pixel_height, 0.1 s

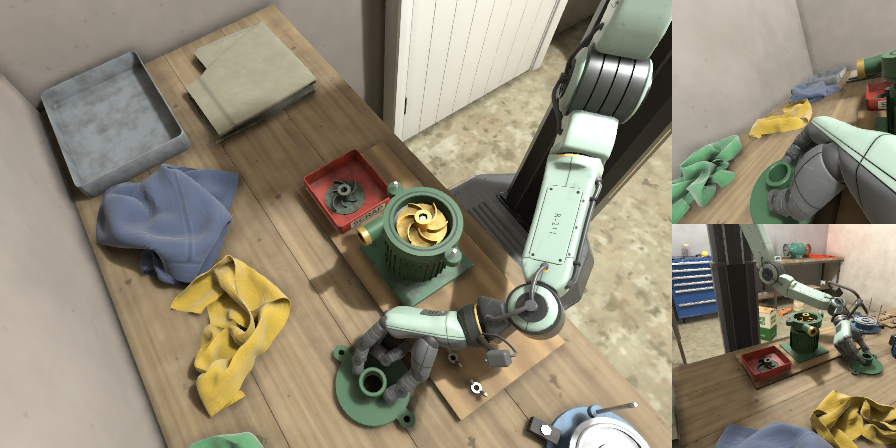R 4 719 107, -55 57 -61, -76 -4 65, 24, tips 19 26 149, 20 87 150, 8 52 90, -14 48 79. Camera 756, -7 88 47, 100 8 0

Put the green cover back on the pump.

R375377037500500500482t503530491i506467489m500500497r500500496
